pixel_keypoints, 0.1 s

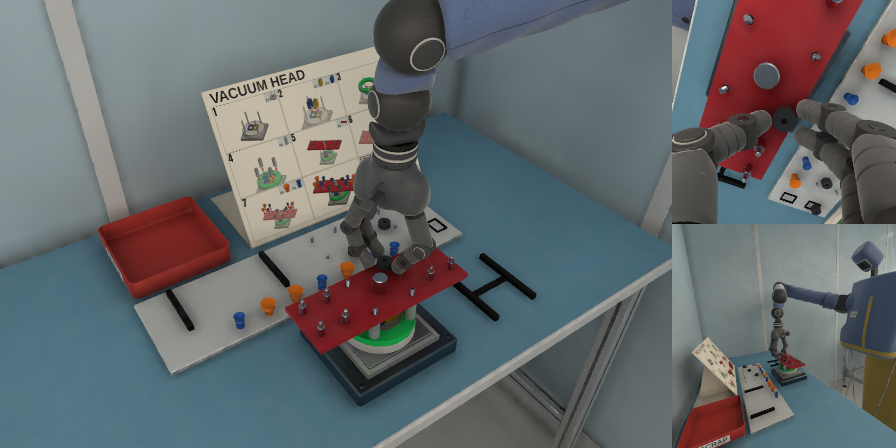R 76 50 916, -1 78 63, -83 -36 42, 24, tips 0 -24 176, 15 22 177, -15 22 177. Base. Camera 755, 0 -78 -63

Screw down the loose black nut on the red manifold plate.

R560454499558549507545545491t500519493i500486495m500486496 B500500500
